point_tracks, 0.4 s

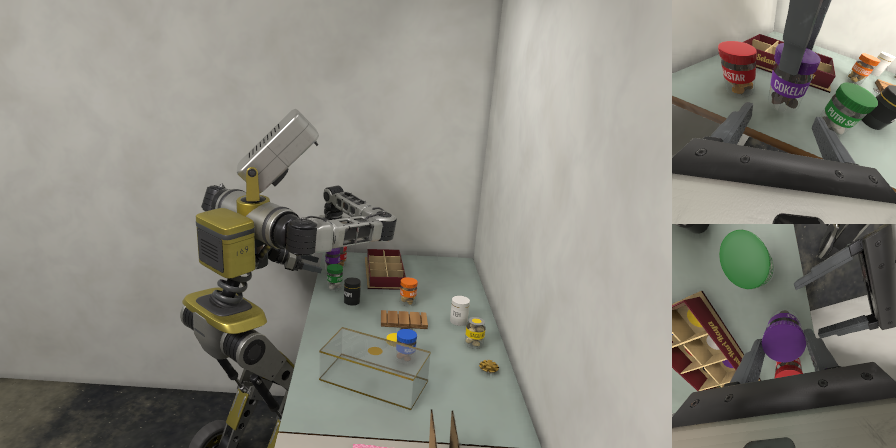R -12 90 2112, -2 93 36, -99 -7 12, 55. L -72 152 2125, 92 28 27, 16 34 -92, 84. Base. Camera 938, 2 -94 -35
0: (332.4, 217.0, 2.069)
1: (341.9, 248.1, 2.107)
2: (321.9, 246.7, 2.116)
10: (285.4, 255.0, 2.093)
11: (317.6, 269.4, 2.077)
12: (314.0, 258.0, 2.173)
base: (0.000, 0.000, 0.000)

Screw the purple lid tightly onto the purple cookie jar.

0: (331.7, 224.0, 2.079)
1: (340.0, 254.1, 2.122)
2: (322.5, 254.1, 2.120)
10: (294.4, 257.6, 2.102)
11: (326.6, 272.0, 2.086)
12: (322.6, 260.5, 2.182)
